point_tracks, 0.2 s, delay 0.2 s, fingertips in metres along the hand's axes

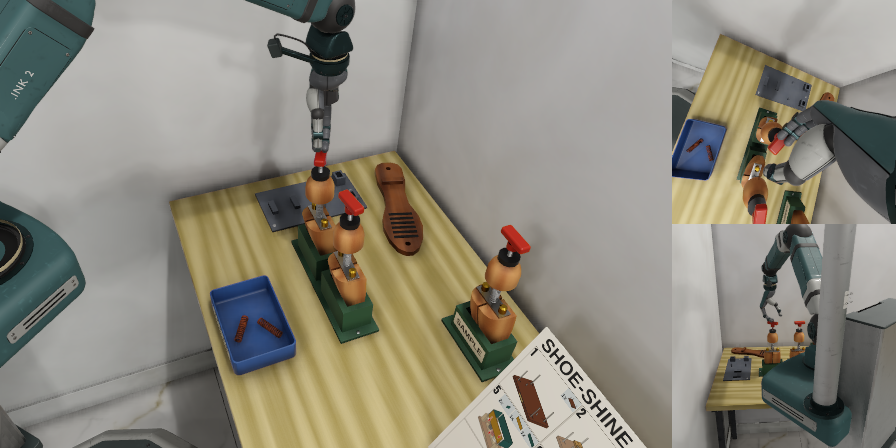R -31 -141 1008, -5 99 13, 2 -13 99, 42, tips 15 18 124, 21 75 125, 5 74 125. Base. Camera 1687, 4 -72 -69
0: (320.5, 73.6, 0.993)
1: (316.6, 142.9, 0.978)
2: (318.4, 143.3, 1.039)
3 thumb: (0.015, 0.018, 0.124)
4 index: (0.021, 0.075, 0.125)
5 middle: (0.005, 0.074, 0.125)
base: (0.000, 0.000, 0.000)

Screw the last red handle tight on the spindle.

0: (345.9, 86.4, 0.984)
1: (295.9, 139.1, 0.994)
2: (322.9, 149.2, 1.047)
3 thumb: (0.015, 0.017, 0.124)
4 index: (0.021, 0.084, 0.126)
5 middle: (0.004, 0.084, 0.126)
